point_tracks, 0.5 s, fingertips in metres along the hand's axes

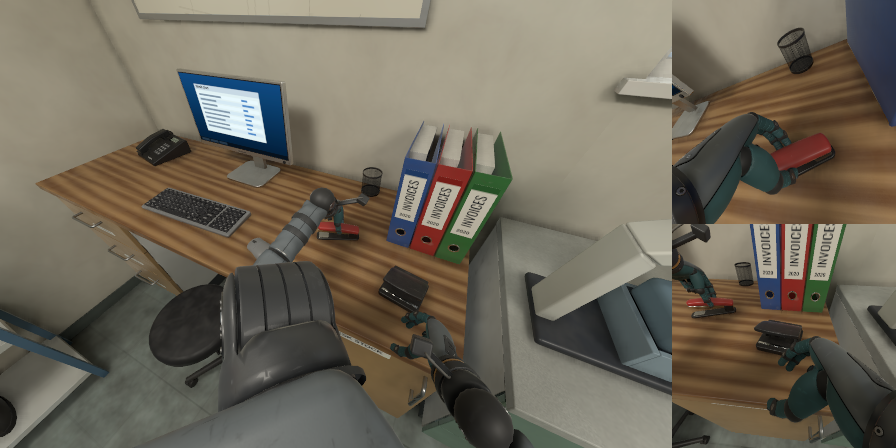R 147 244 508, -46 35 82, 60 -56 58, 50, tips 15 14 125, 24 79 126, 6 79 126, -10 40 66, -21 39 60. L 11 7 780, 14 72 68, -2 69 -72, 31, tips 15 -24 124, 23 -69 125, 7 -69 125, -10 -42 56, -22 -41 51. Camera 1482, 0 -72 -69
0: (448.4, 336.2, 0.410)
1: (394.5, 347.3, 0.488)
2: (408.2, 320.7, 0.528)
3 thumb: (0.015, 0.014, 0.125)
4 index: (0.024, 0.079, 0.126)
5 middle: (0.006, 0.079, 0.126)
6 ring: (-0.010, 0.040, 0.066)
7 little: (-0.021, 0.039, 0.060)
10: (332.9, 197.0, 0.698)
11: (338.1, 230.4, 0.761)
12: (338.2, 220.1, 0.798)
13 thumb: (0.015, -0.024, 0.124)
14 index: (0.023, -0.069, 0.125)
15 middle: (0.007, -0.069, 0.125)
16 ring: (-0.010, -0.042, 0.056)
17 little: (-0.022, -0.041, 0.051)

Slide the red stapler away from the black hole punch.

0: (448.4, 336.7, 0.409)
1: (394.4, 347.6, 0.487)
2: (408.1, 321.0, 0.527)
4 index: (0.024, 0.080, 0.126)
5 middle: (0.006, 0.080, 0.126)
10: (333.9, 196.8, 0.705)
11: (339.0, 228.2, 0.775)
12: (338.9, 220.9, 0.801)
13 thumb: (0.016, -0.041, 0.120)
14 index: (0.022, -0.061, 0.123)
15 middle: (0.006, -0.060, 0.122)
16 ring: (-0.010, -0.041, 0.056)
17 little: (-0.021, -0.040, 0.051)
